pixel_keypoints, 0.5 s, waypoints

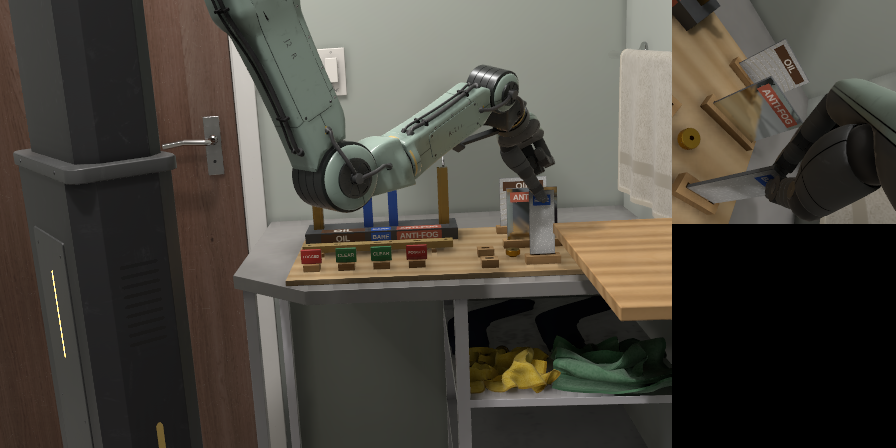R 379 -60 1468, 50 84 19, 18 -32 93, 0, tips 19 43 148, 23 61 150, 8 52 79, -13 49 71. Base. Camera 444, -7 -97 -23

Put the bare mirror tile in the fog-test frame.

R650311511680397510680392513t502514495i502486495m500501498r500503497 B500500500
